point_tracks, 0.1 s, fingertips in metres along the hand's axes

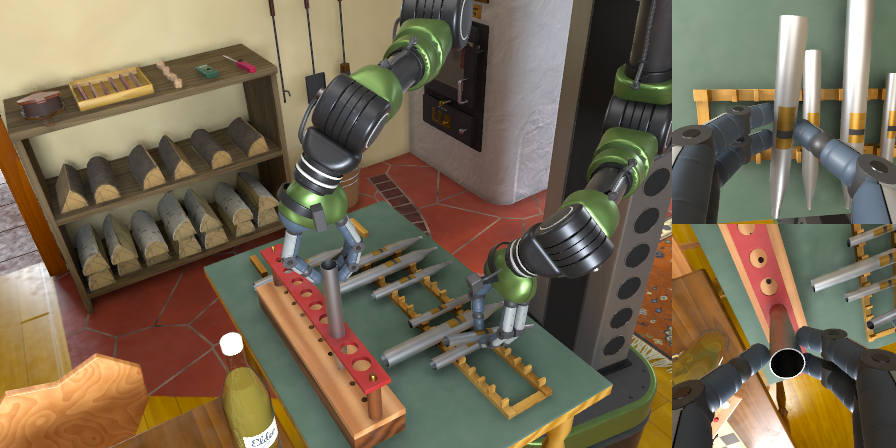R -11 66 822, 17 80 58, 95 -28 11, 20, tips 0 -20 145, 12 18 147, -12 17 146. L 237 171 922, -20 84 51, -40 -54 74, 12, tips 0 15 145, 12 -14 146, -12 -14 146. Base. Camera 767, -8 -82 -56
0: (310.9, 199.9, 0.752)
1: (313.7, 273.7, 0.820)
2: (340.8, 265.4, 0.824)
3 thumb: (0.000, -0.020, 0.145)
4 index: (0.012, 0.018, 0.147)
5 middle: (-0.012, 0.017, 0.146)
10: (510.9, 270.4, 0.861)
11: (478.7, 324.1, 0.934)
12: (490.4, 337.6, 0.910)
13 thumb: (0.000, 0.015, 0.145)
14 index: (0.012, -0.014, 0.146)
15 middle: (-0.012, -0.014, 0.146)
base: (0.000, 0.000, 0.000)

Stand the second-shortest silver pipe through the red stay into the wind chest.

0: (310.7, 197.6, 0.751)
1: (309.2, 273.1, 0.817)
2: (344.9, 262.1, 0.823)
3 thumb: (0.000, -0.025, 0.145)
4 index: (0.012, 0.025, 0.147)
5 middle: (-0.012, 0.024, 0.146)
10: (502.4, 254.5, 0.860)
11: (452.7, 306.4, 0.918)
12: (458.3, 315.6, 0.904)
13 thumb: (0.000, -0.002, 0.137)
14 index: (0.012, -0.002, 0.142)
15 middle: (-0.012, 0.000, 0.141)
